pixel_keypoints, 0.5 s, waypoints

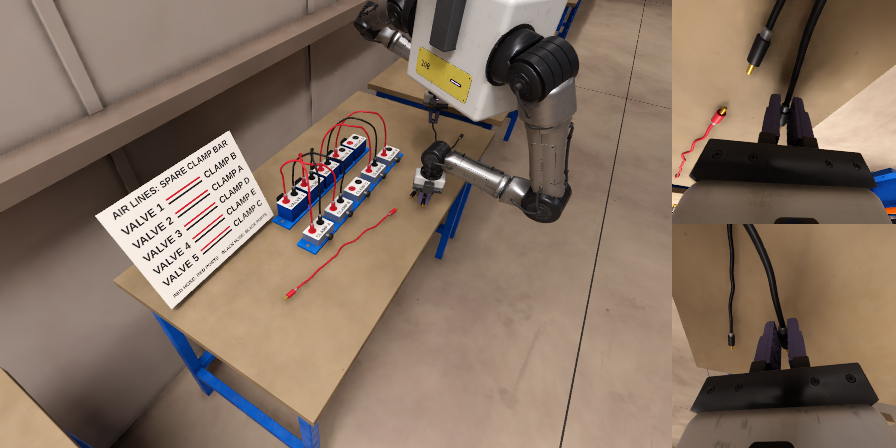R 393 -424 1519, -1 83 56, -98 -11 15, 12. L 299 -88 1276, -6 70 71, 97 20 -12, 12. Base. Camera 885, 1 -70 -71

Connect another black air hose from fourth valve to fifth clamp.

R558302509565347495560349491 L616419443602444471595444464 B500500500
